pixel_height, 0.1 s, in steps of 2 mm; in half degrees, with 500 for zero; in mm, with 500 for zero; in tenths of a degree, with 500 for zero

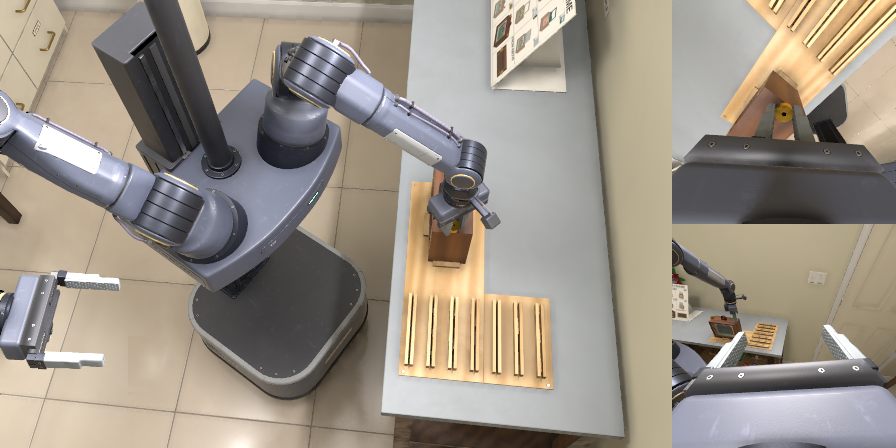R -378 856 332, 98 21 0, 4 -16 -99, 110. L 169 1204 658, 0 100 0, -88 0 -48, 24. Base. Camera 2169, -5 87 48, 100 6 0

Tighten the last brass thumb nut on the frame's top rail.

R102320657500500500500 L453224482500544500476 B500500500
